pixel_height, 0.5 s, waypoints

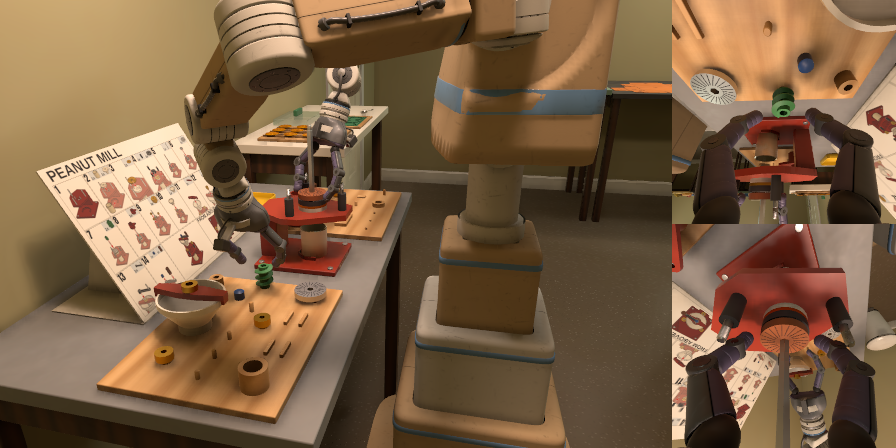R -55 321 1003, -30 91 -30, 71 0 -70, 72, tips 0 -44 146, 0 44 146. L -150 399 839, 11 90 41, -97 1 25, 50, tips 0 33 146, 0 -33 146. Base. Camera 478, -1 37 93, 100 2 0

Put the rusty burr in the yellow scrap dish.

R312189156500500500501t500500500i500500500 L256255086500500500500t500500500 B500500500
